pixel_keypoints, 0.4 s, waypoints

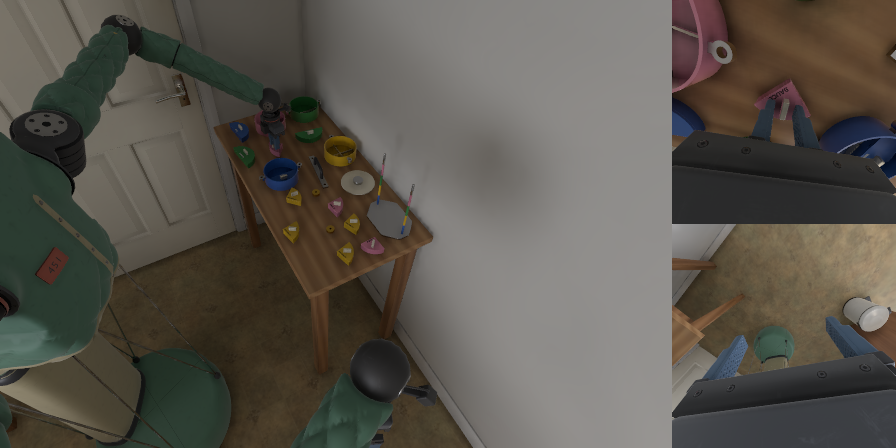R 60 345 755, -2 63 78, 6 78 -63, 110. L -251 -328 1659, -2 63 78, 58 64 -50, 26. Base. Camera 1129, 2 -63 -78

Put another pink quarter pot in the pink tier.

R537744500 L435344500439381504437378496 B500500500
